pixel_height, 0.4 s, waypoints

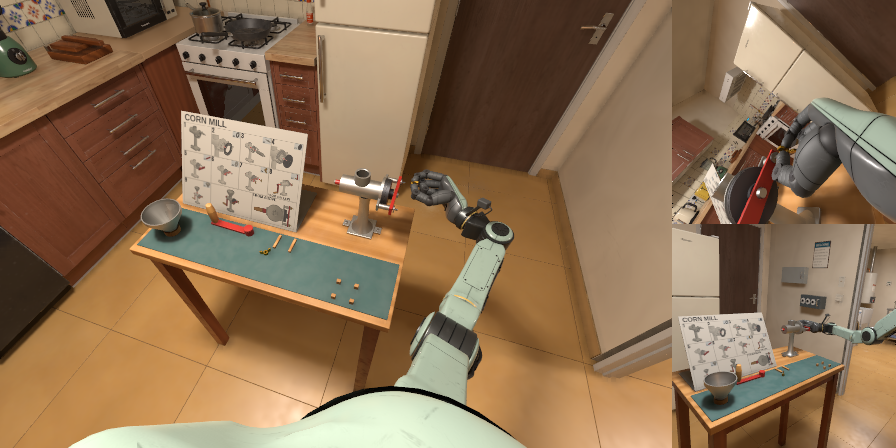R 210 574 655, -96 0 30, 30 0 96, 1, tips 23 41 128, 25 68 130, 8 54 76, -13 51 67. Base. Head 31 49. Camera 739, 0 75 66, 100 0 0

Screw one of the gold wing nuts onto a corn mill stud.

R408183164500501500499t501510496i502490495m500500500r500499501 B500500500 E499500
